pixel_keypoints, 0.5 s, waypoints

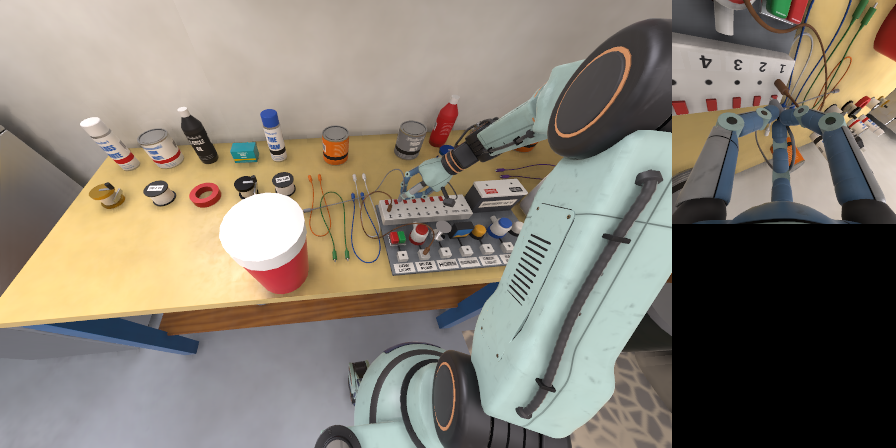R 210 -94 697, -55 38 74, -81 -43 -39, 4, tips 0 -15 147, 6 0 140, -9 -1 141. Base. Head -5 55. Camera 639, 0 -57 -82

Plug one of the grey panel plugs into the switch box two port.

R599426515567458509564455515t500505498i484495488m517497489 B500500500
